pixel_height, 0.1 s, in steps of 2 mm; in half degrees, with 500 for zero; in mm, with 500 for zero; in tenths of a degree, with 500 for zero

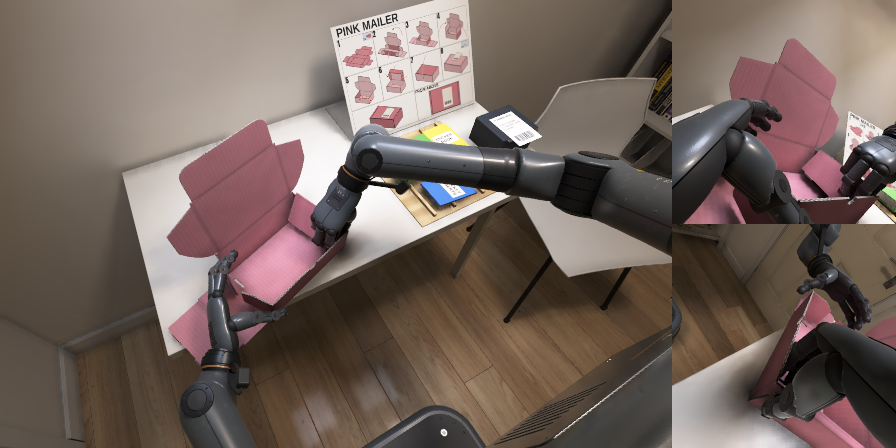R -7 672 453, -8 99 11, -66 3 -75, 30, tips 19 19 127, 25 65 126, 6 65 126, -13 40 64. L -151 637 322, 58 24 78, 69 37 -62, 96, tips 17 24 116, 30 -117 117, 6 -118 118, -19 -119 114. Base. Camera 1501, 0 81 59, 100 0 0

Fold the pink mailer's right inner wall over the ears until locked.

R333237412500500500485t504526496i499490497m500488495r500500500 L258284430500500499500t500495503i500503502m500505504r501505503 B500500500
